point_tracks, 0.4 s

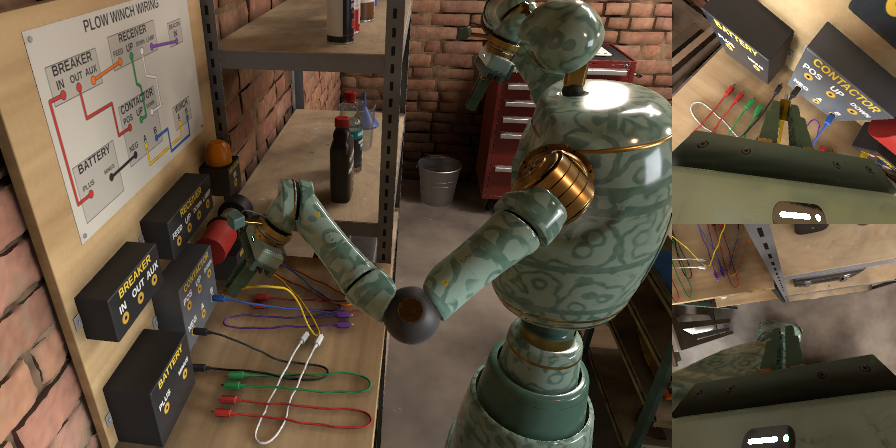R 312 -275 1227, -34 80 49, 6 -50 86, 6. L -195 119 1015, -58 77 25, -30 -49 82, 14. Base. Camera 794, 0 -87 -50
0: (496.6, 52.6, 1.168)
1: (472.0, 104.6, 1.215)
2: (470.2, 101.1, 1.238)
10: (267.2, 237.2, 0.985)
11: (230.9, 280.6, 1.028)
12: (233.4, 291.0, 1.001)
base: (0.000, 0.000, 0.000)

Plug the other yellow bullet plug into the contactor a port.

0: (496.5, 52.7, 1.168)
1: (472.0, 104.8, 1.214)
2: (470.1, 101.1, 1.239)
10: (266.8, 246.7, 1.029)
11: (232.6, 282.9, 1.083)
12: (231.1, 289.0, 1.066)
